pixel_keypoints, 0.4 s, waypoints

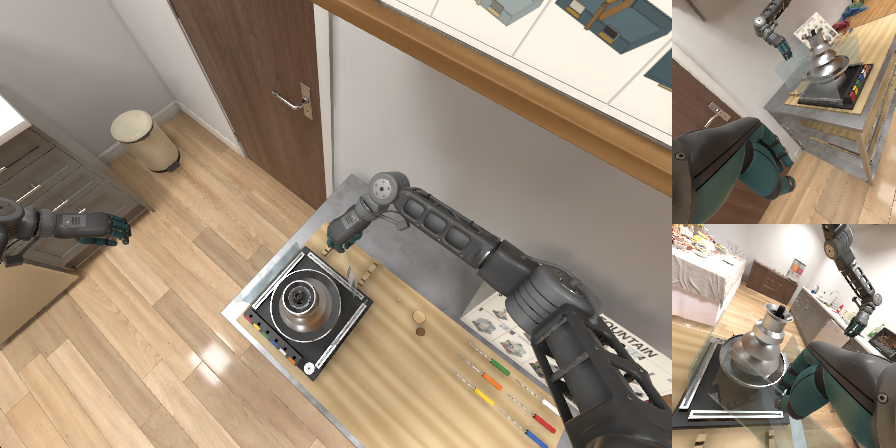R 21 62 768, -4 48 88, -91 35 -23, 0, tips 15 39 124, 21 53 126, 4 52 124, -12 49 122. L -582 46 760, 0 38 93, -94 32 -14, 14, tips 15 -32 124, 21 -61 125, 4 -61 125, -13 -61 122. Base. Head 0 68. Camera 984, 0 -37 -93

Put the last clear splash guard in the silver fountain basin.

R497515490502541493495552485t500516494i499490496m500498499r500497499 L246499500274528499290520501t500500500i500500500r500500500 B500500500 E499500
